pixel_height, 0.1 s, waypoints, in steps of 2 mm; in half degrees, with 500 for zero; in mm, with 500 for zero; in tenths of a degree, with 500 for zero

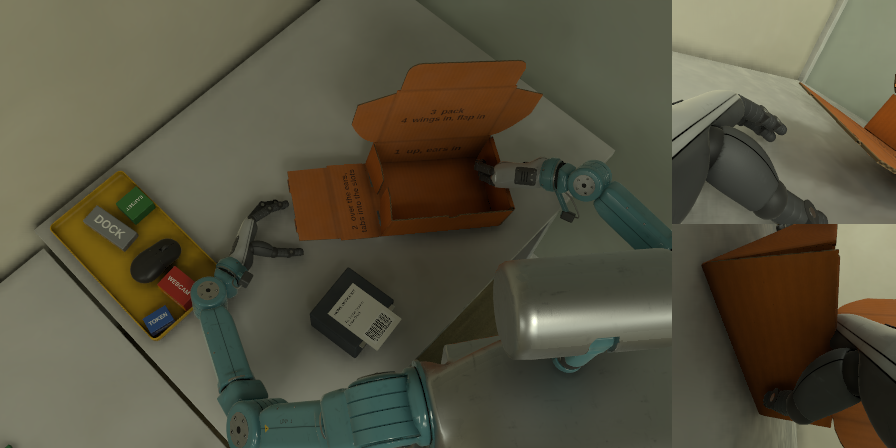R 304 1389 737, -32 72 61, -94 -28 -17, 4, tips 15 37 124, 21 56 125, 4 57 125. L -106 1396 604, 88 35 33, 32 10 -94, 90, tips 15 5 124, 21 -99 126, 4 -102 125. Base. Camera 2180, -1 92 40, 100 1 0

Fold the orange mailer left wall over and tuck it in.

R486168394501500500496t503523491i499488495m501493497 L299223392501500499484t500495500i500509500m500512500 B500500500
